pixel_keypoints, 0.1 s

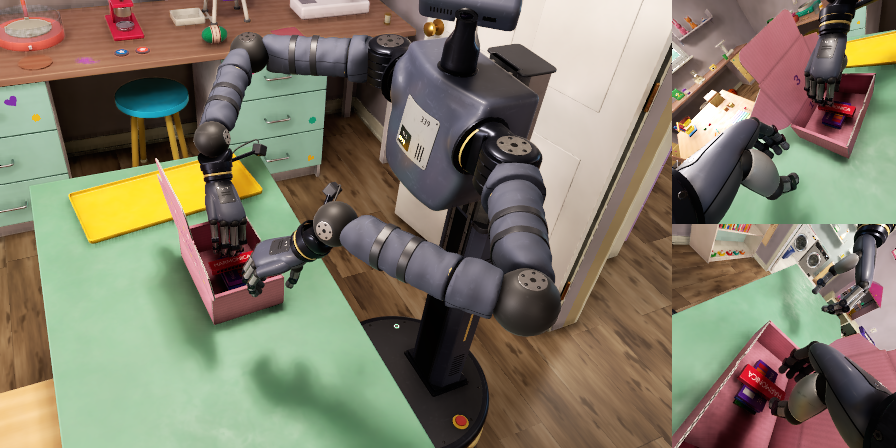R -226 39 1326, -18 79 59, 47 59 -65, 39, tips 15 20 124, 21 74 126, 4 74 125, -13 74 122, -27 76 109. L -112 104 1151, -5 67 74, 99 14 -5, 37, tips 15 -21 124, 21 -73 125, 4 -73 125, -13 -73 122, -28 -75 109. Base. Camera 1853, 7 -76 -64

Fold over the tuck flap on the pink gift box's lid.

R392437507386495506395516509t500505500i500498500m500499500r500498500l500498500 L438520500453585500426579500t500500500i500501500m500500500r500500500l500500500 B500500500
